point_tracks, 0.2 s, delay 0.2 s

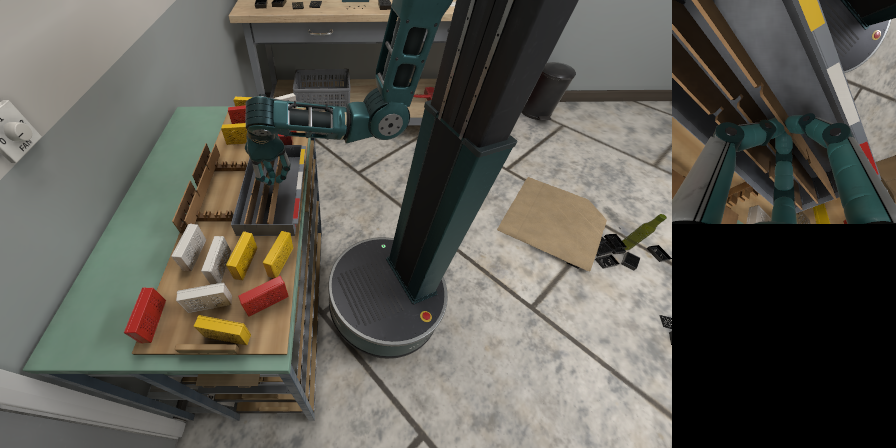R -172 -126 857, 6 62 79, 49 66 -56, 0, tips 0 -7 150, 9 5 152, -6 4 149. Base. Camera 1505, -1 -62 -78
0: (262.4, 142.1, 0.762)
1: (271.8, 175.5, 0.862)
2: (274.6, 179.7, 0.851)
3: (0.000, -0.007, 0.150)
4: (0.009, 0.005, 0.152)
5: (-0.006, 0.004, 0.149)
base: (0.000, 0.000, 0.000)

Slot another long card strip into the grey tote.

0: (263.0, 144.5, 0.768)
1: (272.2, 177.4, 0.868)
2: (274.9, 181.6, 0.857)
3: (0.000, 0.002, 0.144)
4: (-0.009, -0.005, 0.139)
5: (0.006, -0.003, 0.141)
